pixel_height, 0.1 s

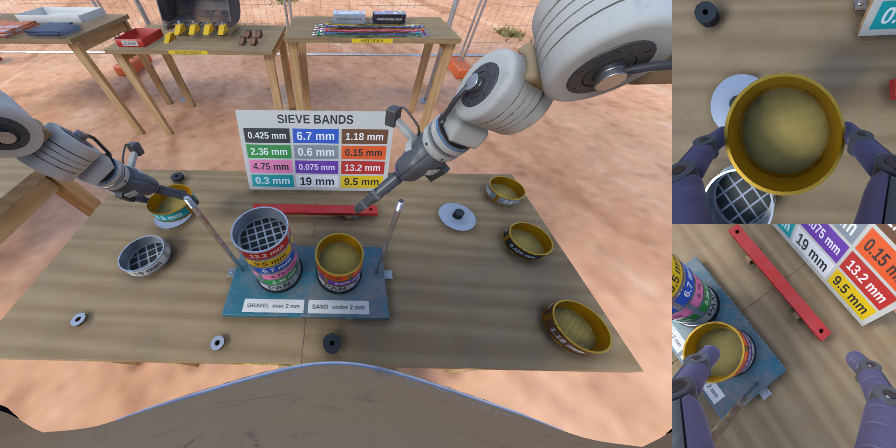R 93 316 325, -35 88 32, 67 -1 74, 121, tips 0 -69 146, 0 68 147. L -426 429 391, 0 91 41, 100 0 -1, 100, tips 0 59 146, 0 -57 147. Base. Camera 545, 0 80 59, 100 0 0

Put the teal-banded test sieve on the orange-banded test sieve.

R405187216497511497499t500500500i500500500 L188197126500508499485t500480501i500530499 B500500500
